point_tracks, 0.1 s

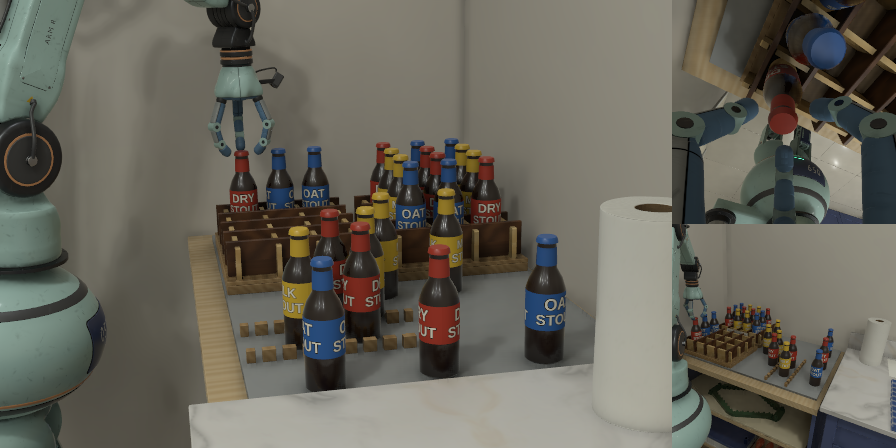R -176 -145 1770, 4 97 24, 17 23 -96, 50, tips 0 -33 147, 29 17 147, -29 17 147. Base. Camera 511, -3 -97 -25
0: (236.9, 80.5, 1.741)
1: (239.3, 142.4, 1.804)
2: (242.2, 148.1, 1.737)
3: (0.000, -0.033, 0.147)
4: (0.029, 0.017, 0.147)
5: (-0.029, 0.017, 0.147)
base: (0.000, 0.000, 0.000)

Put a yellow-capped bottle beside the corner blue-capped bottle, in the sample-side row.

0: (245.8, 64.5, 1.710)
1: (248.5, 128.1, 1.772)
2: (250.7, 133.5, 1.705)
4: (0.028, 0.017, 0.147)
5: (-0.028, 0.017, 0.147)
